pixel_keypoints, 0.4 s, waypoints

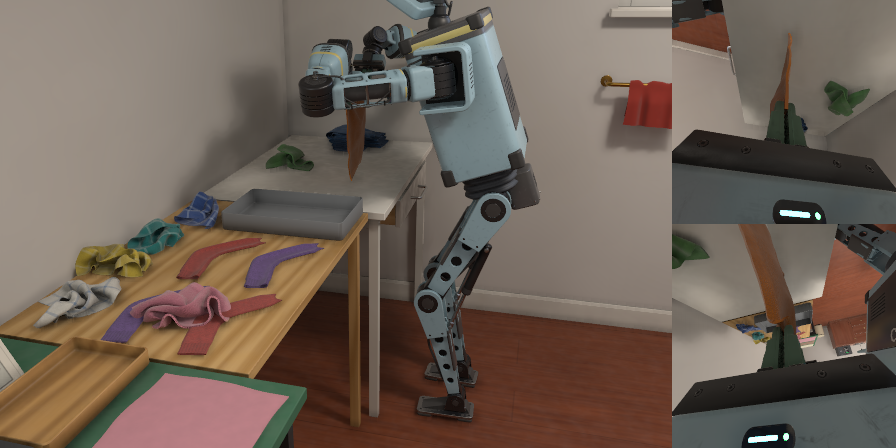R 103 -501 2408, -20 91 -35, 95 10 -31, 4. L 37 -396 2214, 13 68 72, -96 -10 27, 3. Base. Camera 1489, -2 -93 -36

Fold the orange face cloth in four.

R534256502527297500530297502 L507268500510316496513317497 B500500500
